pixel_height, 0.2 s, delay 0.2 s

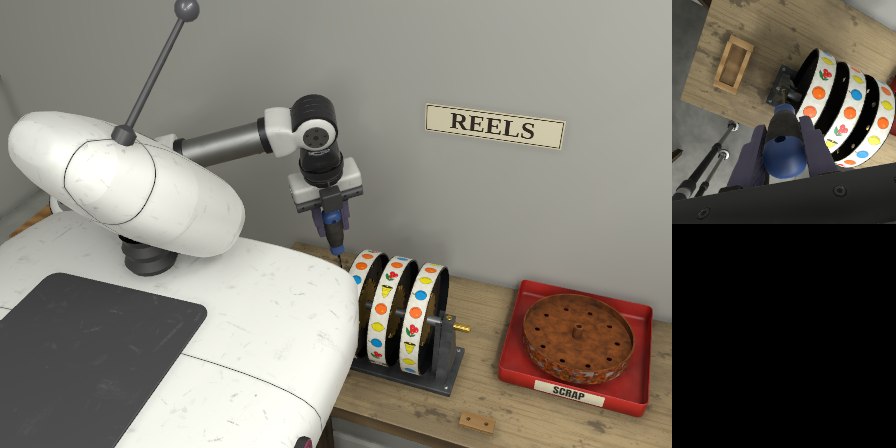R -45 682 896, 6 98 17, 96 -11 26, 31. Base. Camera 1009, -3 60 80, 100 6 0

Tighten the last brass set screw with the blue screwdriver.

R332226322500500500490 B500500500
